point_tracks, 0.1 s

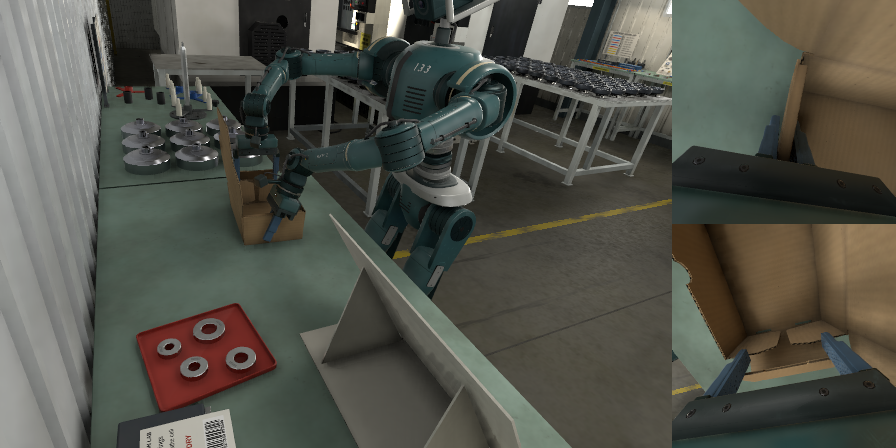R -235 -141 1250, -9 87 48, -93 10 -35, 99. L -179 27 1099, -45 86 23, -35 -41 84, 14. Base. Camera 1454, 9 -87 -49
0: (255.6, 135.9, 1.193)
1: (275.3, 174.2, 1.271)
2: (235.2, 176.5, 1.229)
10: (285.5, 192.7, 1.071)
11: (264.7, 230.4, 1.113)
12: (267.5, 236.1, 1.085)
base: (0.000, 0.000, 0.000)

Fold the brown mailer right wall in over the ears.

0: (255.4, 142.0, 1.201)
1: (273.4, 179.6, 1.279)
2: (236.6, 181.9, 1.240)
10: (283.8, 194.9, 1.070)
11: (262.5, 231.7, 1.115)
12: (265.1, 237.4, 1.089)
